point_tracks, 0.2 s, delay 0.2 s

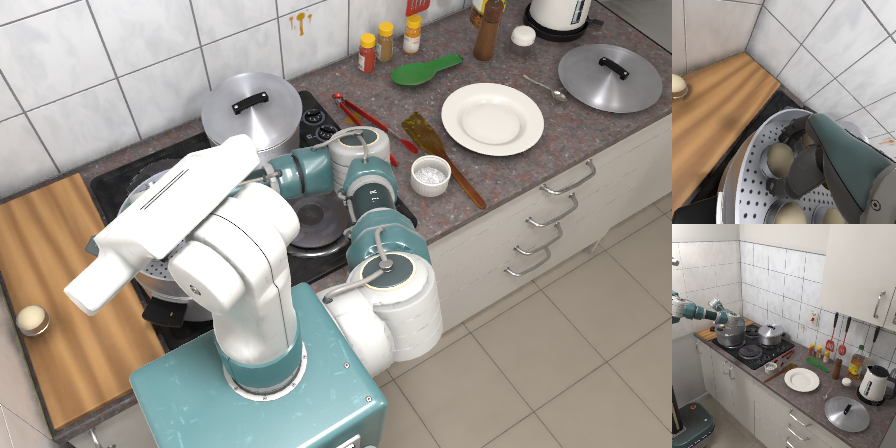R -334 31 1112, 1 57 82, -57 -67 47, 56, tips 15 8 124, 24 79 125, 6 79 126, -10 43 56, -22 41 51. Base. Camera 1084, -1 -57 -82
0: (134.0, 200.3, 1.014)
1: (161.3, 254.4, 1.094)
2: (143.4, 225.7, 1.130)
3: (0.015, 0.008, 0.124)
4: (0.024, 0.079, 0.125)
5: (0.006, 0.079, 0.126)
6: (-0.010, 0.043, 0.056)
7: (-0.022, 0.041, 0.051)
base: (0.000, 0.000, 0.000)

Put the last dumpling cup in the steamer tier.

0: (134.0, 200.4, 1.014)
1: (162.6, 256.6, 1.092)
2: (142.2, 223.8, 1.133)
3: (0.015, 0.006, 0.124)
4: (0.024, 0.088, 0.125)
5: (0.006, 0.088, 0.125)
6: (-0.010, 0.039, 0.063)
7: (-0.021, 0.039, 0.058)
